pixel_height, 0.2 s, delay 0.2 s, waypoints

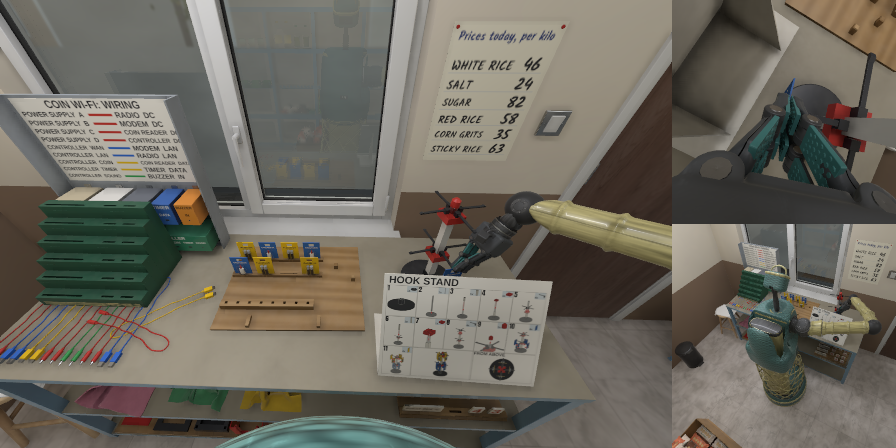R 383 576 504, -45 89 -7, -19 -2 98, 1. Base. Camera 772, 0 63 78, 100 0 0

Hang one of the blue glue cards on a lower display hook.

R454258192500500500499 B500500500
